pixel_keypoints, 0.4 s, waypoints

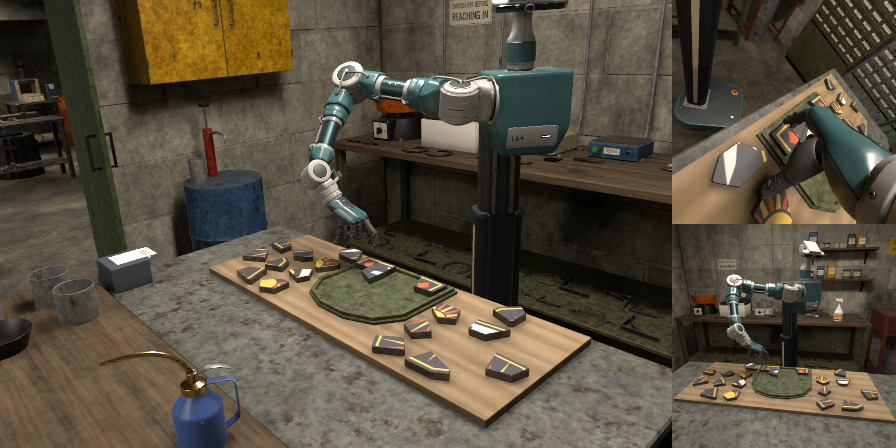R 54 55 1549, 6 95 32, 89 9 -44, 96, tips 15 -12 123, 23 104 125, 7 106 125, -10 40 66, -21 39 60. Base. Camera 636, -6 -95 -32

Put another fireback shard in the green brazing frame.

R510469534493526526532528541t500500501i500502500m500500500r500500500l500500500 B500500500
